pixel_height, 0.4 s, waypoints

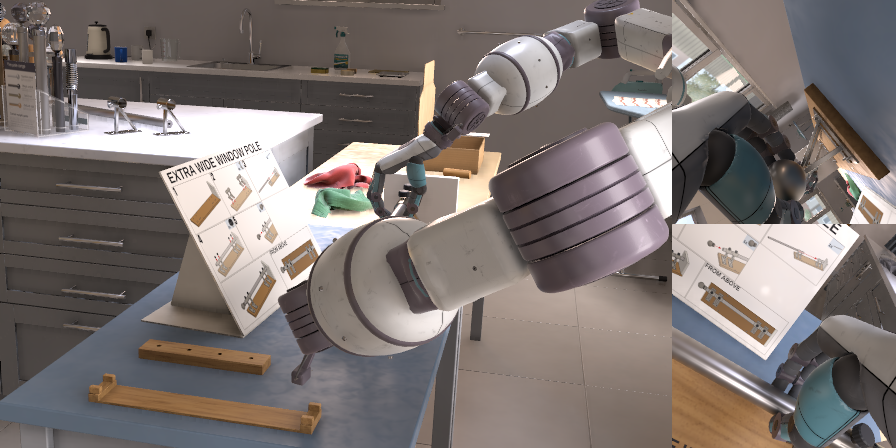R 138 421 1686, 0 100 0, -97 0 23, 22, tips 20 37 153, 34 80 155, 9 79 154. L 36 428 1244, -28 4 96, -95 -14 -27, 42, tips 21 -25 153, 34 -87 154, 9 -87 154. Base. Camera 533, 1 26 97, 100 -3 0

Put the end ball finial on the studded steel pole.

R396213111501500500485t495524492i499491498m499487494 L349286103518499578485t501487498i499508498m500506499 B500500500
